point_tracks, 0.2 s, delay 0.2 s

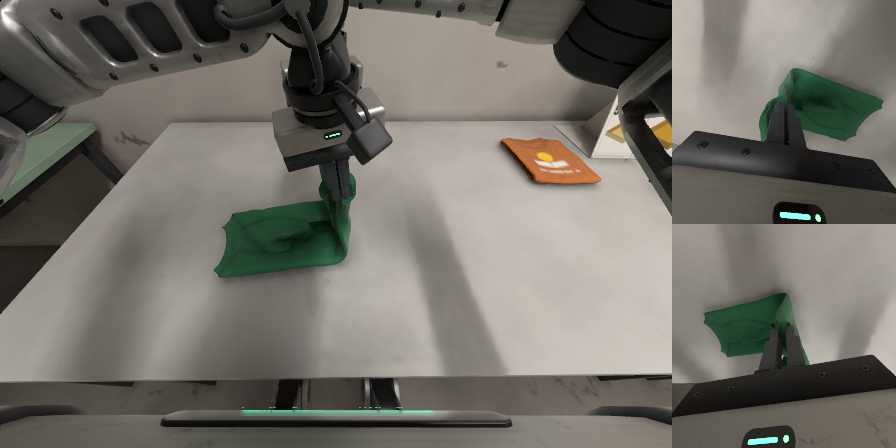R -22 -148 404, -1 64 77, 98 -17 15, 8. L 5 -49 325, 13 55 83, -97 26 -3, 2. Base. Head 0 52. Camera 401, 0 -62 -78
0: (320.0, 61.0, 0.311)
1: (315.3, 141.5, 0.402)
2: (330.7, 139.8, 0.406)
10: (324.8, 108.4, 0.225)
11: (330.9, 190.9, 0.324)
12: (345.7, 186.9, 0.325)
base: (0.000, 0.000, 0.000)
head: (0.001, 0.899)

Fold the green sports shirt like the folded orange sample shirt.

0: (287.5, 65.0, 0.307)
1: (288.6, 145.2, 0.397)
2: (304.4, 143.7, 0.402)
10: (273.4, 116.7, 0.222)
11: (300.3, 196.4, 0.321)
12: (313.9, 192.2, 0.321)
head: (0.003, 0.898)
